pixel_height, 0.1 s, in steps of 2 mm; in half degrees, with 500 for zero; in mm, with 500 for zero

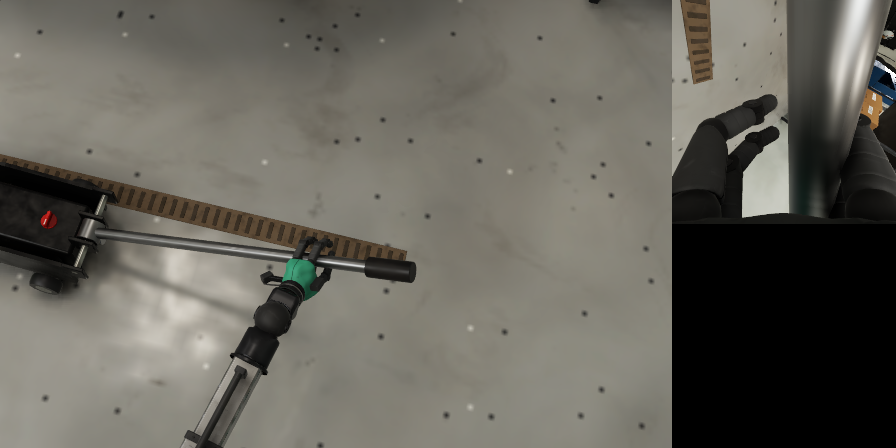R 86 1775 603, 43 46 77, -21 -78 59, 12, tips 18 -13 146, 18 15 147, -18 13 147, -18 -13 147. Camera 2126, 6 93 35, 100 -7 0

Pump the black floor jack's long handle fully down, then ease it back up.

R316240197517496486497t500500500i500496499m500494499r500500500
